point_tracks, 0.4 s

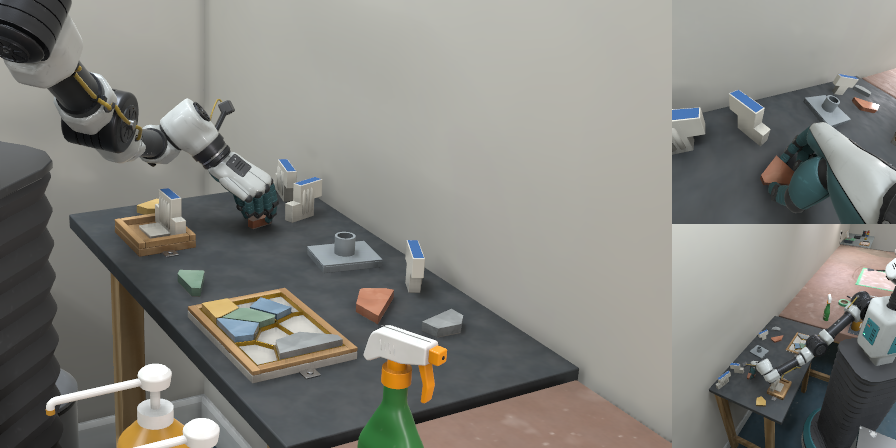R -144 -17 2092, 11 77 63, 90 20 -40, 18, tips 15 22 124, 15 67 125, 6 44 71, -10 41 63, -21 39 57. Camera 764, 4 -93 -36
0: (247.6, 161.8, 2.017)
1: (248.9, 211.7, 2.099)
2: (266.6, 215.6, 2.084)
3: (0.015, 0.022, 0.124)
4: (0.015, 0.067, 0.125)
5: (0.006, 0.044, 0.071)
6: (-0.010, 0.041, 0.063)
7: (-0.021, 0.039, 0.057)

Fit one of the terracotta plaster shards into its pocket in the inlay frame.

0: (247.8, 147.7, 2.007)
1: (252.7, 199.1, 2.087)
2: (263.2, 201.4, 2.078)
3: (0.015, 0.029, 0.123)
4: (0.015, 0.060, 0.125)
5: (0.006, 0.044, 0.068)
6: (-0.011, 0.041, 0.061)
7: (-0.021, 0.040, 0.055)
